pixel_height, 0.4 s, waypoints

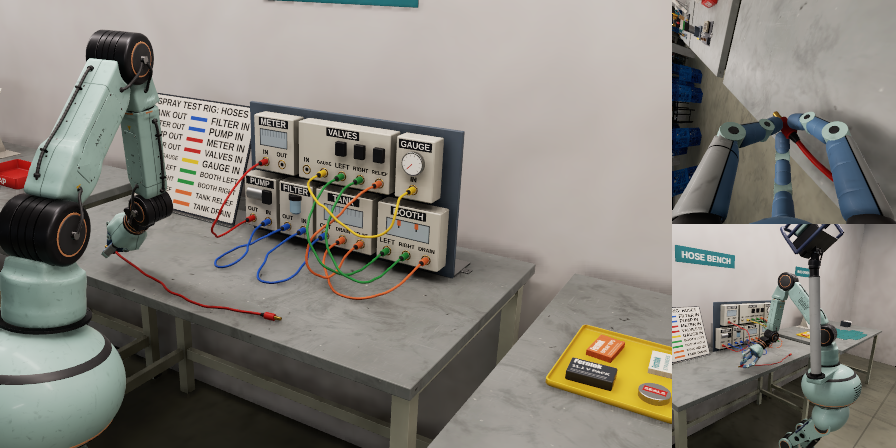R -549 688 1682, -56 62 55, 43 79 -44, 11, tips 0 -10 145, 13 6 146, -14 6 147. Base. Camera 748, 0 35 94, 100 -1 0

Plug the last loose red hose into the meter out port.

R159204162497551504489t500501500i490498495m510499496
